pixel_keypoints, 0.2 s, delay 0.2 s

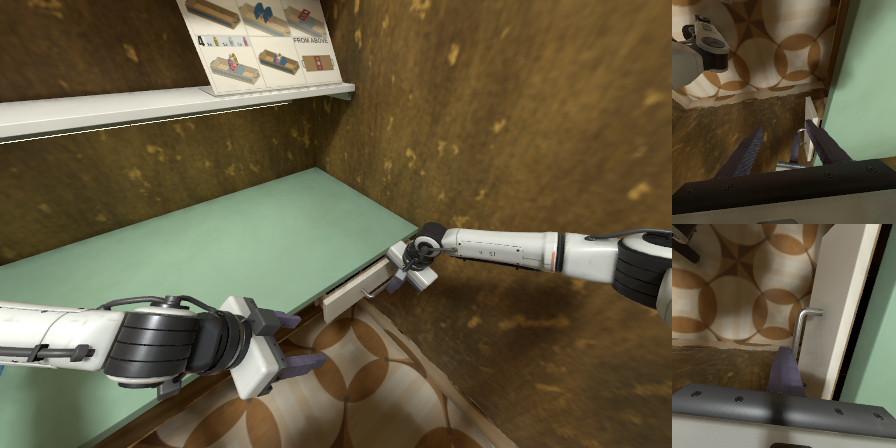R 174 199 695, -15 64 76, -60 -67 45, 0. L -59 221 427, 46 40 79, -62 -50 61, 80. Base. Camera 618, 0 -78 -62

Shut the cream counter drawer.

R560554531549586528544578528 L423672502456642501483705501 B500500500
